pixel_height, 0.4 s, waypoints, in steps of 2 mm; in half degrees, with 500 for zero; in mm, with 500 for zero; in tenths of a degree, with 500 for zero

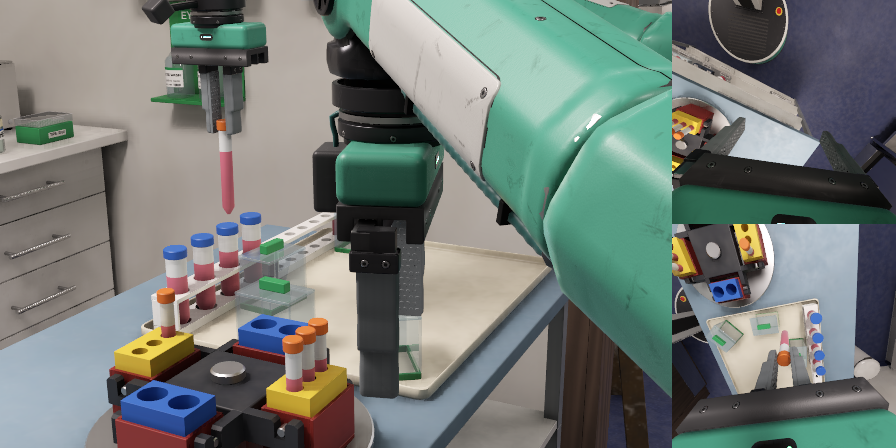R -142 201 1134, 1 100 0, -87 1 49, 18. L 31 221 520, 0 100 0, -20 0 -98, 110. Base. Camera 1354, -1 28 96, 100 2 0

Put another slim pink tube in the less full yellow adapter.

R169131585500500500482 L394331566 B500500500
